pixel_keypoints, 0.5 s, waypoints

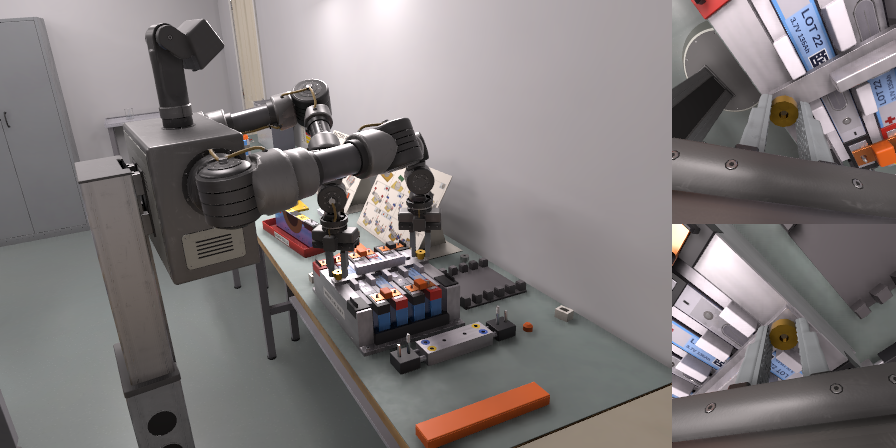R 230 76 1430, 8 93 35, 98 0 -20, 25. L 6 124 1354, 7 93 36, 93 7 -37, 25. Base. Camera 726, -8 -93 -36

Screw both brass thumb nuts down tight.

R582478501581537508585543494 L497506500501575495500566505 B499500500
